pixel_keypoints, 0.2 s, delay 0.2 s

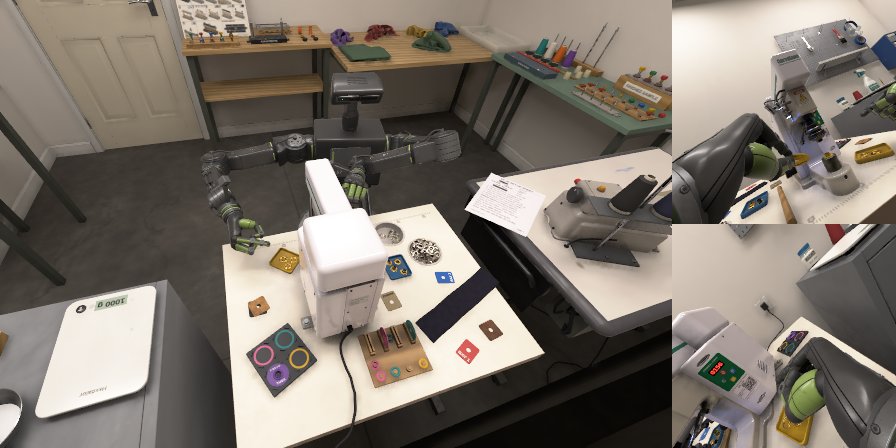R -194 54 839, 94 35 -4, -29 70 -66, 0, tips 21 44 80, 17 48 125, 6 44 74, -10 40 66, -22 39 60. L 24 -49 942, -26 94 -24, -5 23 97, 0, tips 16 -39 125, 18 -52 126, 6 -45 64, -10 -42 57, -22 -41 52. Base. Camera 1515, 4 -68 -73

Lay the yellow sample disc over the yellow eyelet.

R390504500t500500500i500500500m500500501r500500500l500500500 L503436526493485502493478495t502490497i500509497m500500500r500500500l500500500 B500500500
